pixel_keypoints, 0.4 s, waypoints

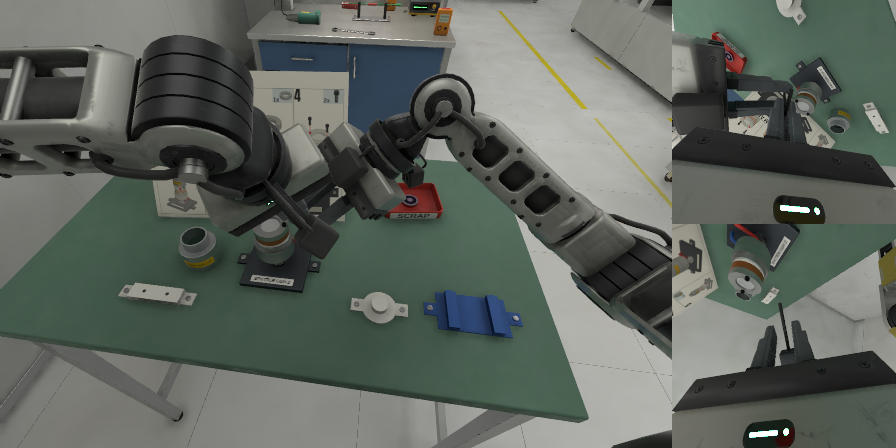R -38 -9 416, -72 56 41, 48 83 -29, 22. L -49 -16 382, 16 25 96, -86 50 1, 3. Base. Head -12 47. Camera 500, 0 -68 -73

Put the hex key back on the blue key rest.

R539402502468479494474497509 L421421500454486500466474500 B500500500
